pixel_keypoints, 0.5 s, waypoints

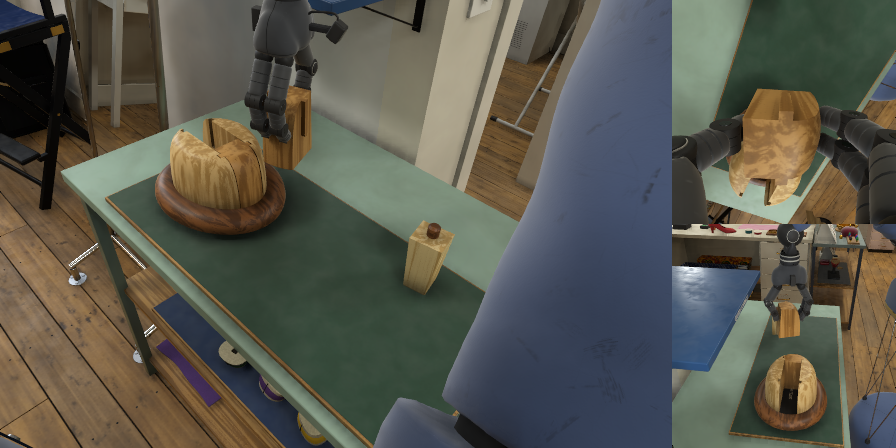R -75 -169 740, -6 74 67, -38 60 -70, 61, tips 0 -42 176, 15 41 178, -15 41 178. Camera 626, 6 -74 -67

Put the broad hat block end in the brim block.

R401200536427310508387318557t500524494i500481496m500481496
